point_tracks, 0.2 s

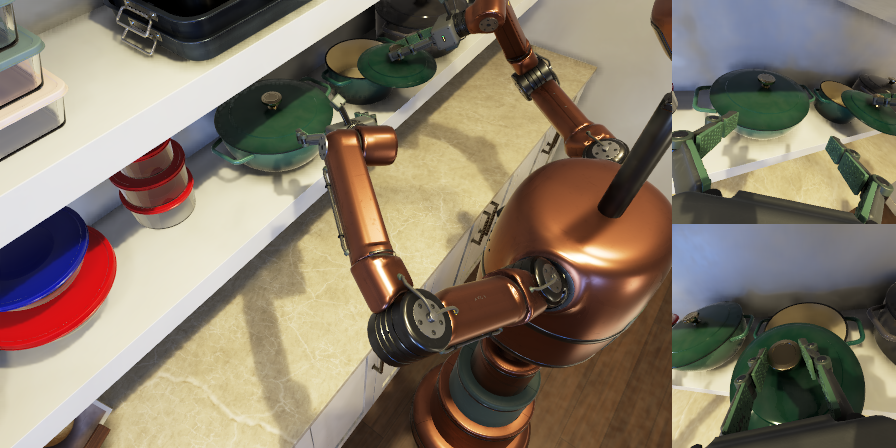R 184 -505 1362, -77 10 63, 37 -72 58, 52. L -18 -235 1124, -34 -33 88, 92 -32 24, 138. Camera 2357, -2 -63 -78
0: (436.3, 33.0, 1.286)
1: (394.9, 54.3, 1.341)
2: (402.3, 41.6, 1.382)
10: (345.6, 132.5, 1.018)
11: (357.4, 115.6, 1.143)
12: (296.2, 133.4, 1.105)

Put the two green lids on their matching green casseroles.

0: (417.6, 26.1, 1.312)
1: (378.1, 45.1, 1.372)
2: (385.9, 34.7, 1.408)
10: (345.8, 132.7, 1.017)
11: (357.7, 115.7, 1.142)
12: (296.4, 133.4, 1.104)
